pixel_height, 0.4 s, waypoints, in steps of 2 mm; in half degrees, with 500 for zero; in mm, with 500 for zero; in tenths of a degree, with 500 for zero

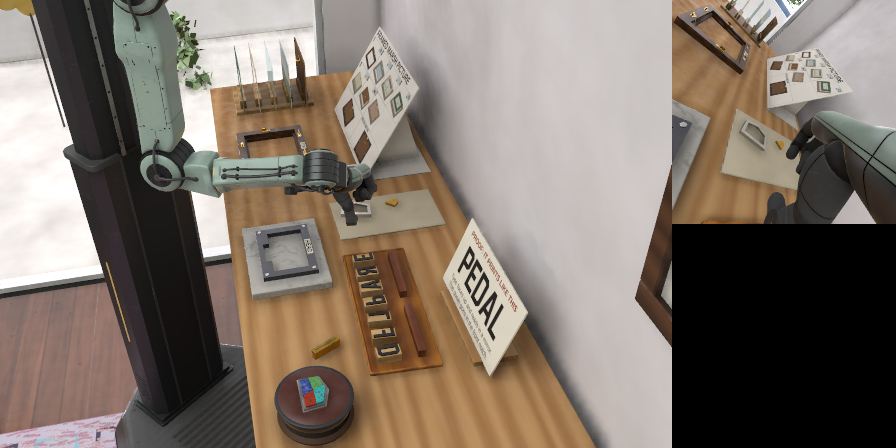R 11 1032 1414, 29 96 7, 23 -14 96, 34, tips 21 20 134, 21 93 135, 8 53 89, -14 48 80. Base. Camera 1979, -3 60 80, 100 4 0

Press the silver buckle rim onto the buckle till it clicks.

R354196446489477533499t499500500m500500500r500500499 B500500500
